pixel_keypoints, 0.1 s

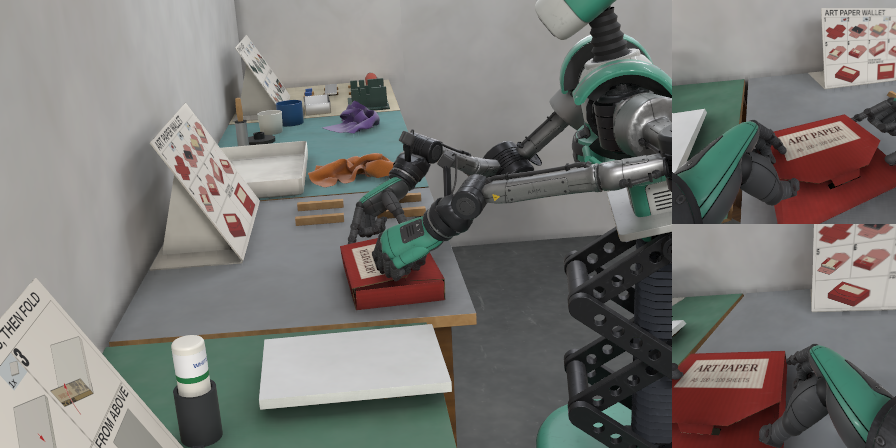R 82 33 1704, 5 92 -39, -97 14 19, 68, tips 16 -10 122, 15 104 124, 6 44 75, -10 40 66, -21 39 59. L 110 73 1516, 2 60 80, 99 -11 5, 25, tips 15 -19 125, 15 -74 125, 6 -44 74, -10 -40 66, -21 -39 60. Base. Camera 618, -8 -95 -31

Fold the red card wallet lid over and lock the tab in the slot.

R536445500561523501520530500t495503500i500502500m500500500r500500500l500500501 L563503500576561500547566500t500500500i500499500m500500500r500500500l500500500 B500500500
